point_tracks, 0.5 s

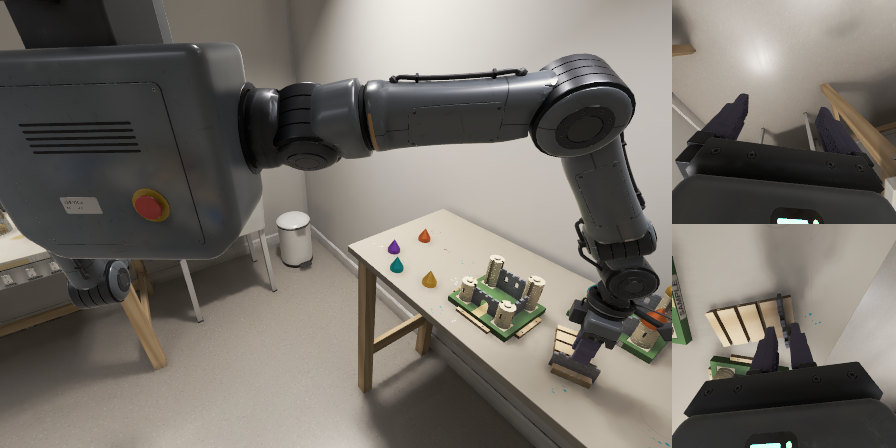R 511 266 658, 2 86 51, -57 43 -70, 20. L -597 115 1103, 3 86 51, -100 0 6, 94. Base. Camera 1515, -3 -86 -51
0: (604.2, 309.2, 0.597)
1: (580.9, 344.2, 0.672)
2: (580.5, 358.0, 0.643)
10: (152.9, 226.6, 1.042)
11: (148.4, 255.9, 1.107)
12: (179.9, 256.1, 1.100)
base: (0.000, 0.000, 0.000)

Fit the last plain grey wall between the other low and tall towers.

0: (600.5, 316.4, 0.606)
1: (577.9, 350.1, 0.681)
2: (577.3, 363.9, 0.653)
